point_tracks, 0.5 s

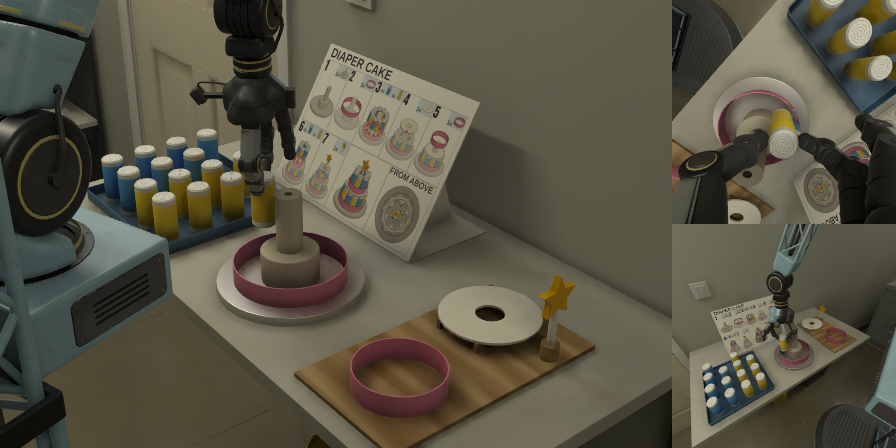R -124 -83 1554, 3 86 50, 15 -50 85, 34, tips 0 -31 176, 30 94 176, 0 27 178, -30 94 176. Base. Camera 839, 0 -88 -47
0: (254.6, 104.8, 1.494)
1: (255.9, 180.0, 1.531)
2: (263.1, 165.1, 1.577)
3: (0.000, -0.031, 0.176)
4: (0.030, 0.094, 0.176)
5: (0.000, 0.027, 0.178)
6: (-0.030, 0.094, 0.176)
base: (0.000, 0.000, 0.000)

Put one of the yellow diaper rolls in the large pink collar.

0: (257.1, 138.2, 1.520)
1: (259.5, 209.1, 1.564)
2: (264.5, 197.8, 1.597)
3: (0.000, -0.025, 0.175)
4: (0.030, 0.095, 0.176)
5: (0.000, 0.020, 0.176)
6: (-0.030, 0.095, 0.176)
